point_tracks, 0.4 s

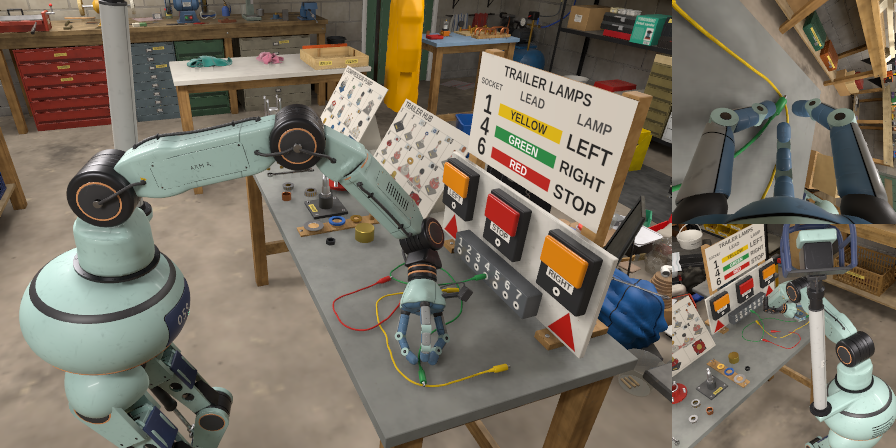R 169 255 938, -6 90 -43, -89 -24 -39, 23, tips 0 -20 147, 17 9 146, -17 10 147. Base. Camera 1545, 1 -87 -50
0: (421.5, 295.1, 0.989)
1: (431.5, 356.6, 0.947)
2: (413.2, 353.5, 0.930)
3: (0.000, -0.020, 0.147)
4: (0.017, 0.009, 0.146)
5: (-0.017, 0.010, 0.147)
base: (0.000, 0.000, 0.000)

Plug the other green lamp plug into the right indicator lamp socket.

0: (421.4, 299.3, 0.983)
1: (431.2, 361.4, 0.940)
2: (412.6, 358.3, 0.923)
3: (0.000, -0.020, 0.146)
4: (0.018, 0.010, 0.147)
5: (-0.017, 0.009, 0.147)
